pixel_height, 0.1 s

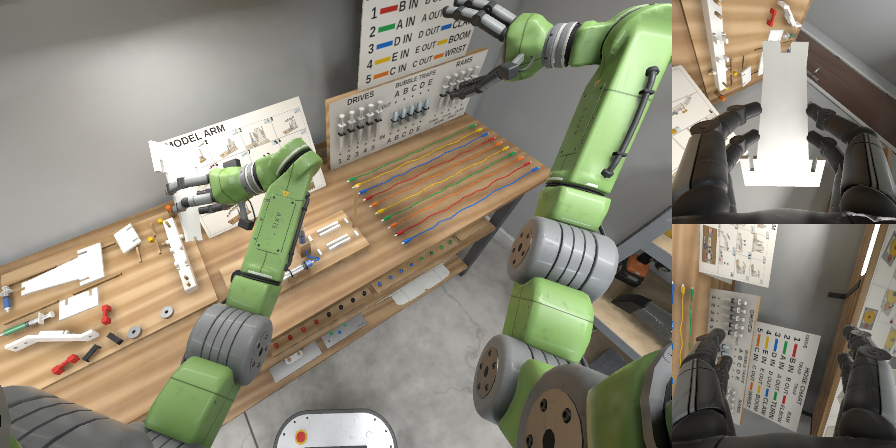R 230 261 595, -68 34 65, -33 -93 14, 126, tips 18 -74 147, 18 74 147, -18 74 147, -18 -74 147. L -303 467 407, -92 39 0, -32 -75 -57, 47, tips 18 31 146, 18 -32 146, -18 -37 146, -18 36 146. Base. Head -2 53. Camera 772, 0 80 60, 100 0 0

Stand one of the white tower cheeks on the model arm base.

R458051511t500500500i500500500m500500500r500500500 L208190320475520509485t500492498i500513497m500515498r500485498 B500500500
